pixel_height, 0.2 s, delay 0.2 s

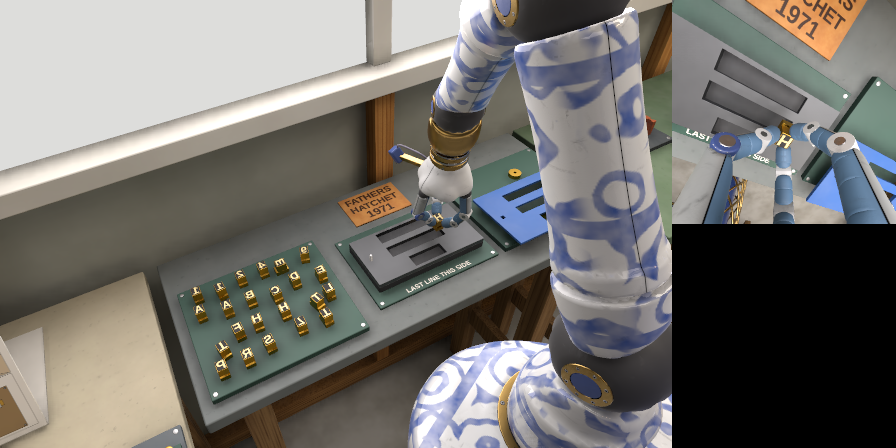R 145 608 634, 0 99 15, 89 -7 45, 14, tips 0 -13 146, 14 8 147, -14 8 147. Base. Camera 665, -4 69 72, 100 6 0

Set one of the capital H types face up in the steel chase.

R438223042501501497486t500506497i486495493m514496493 B500500500
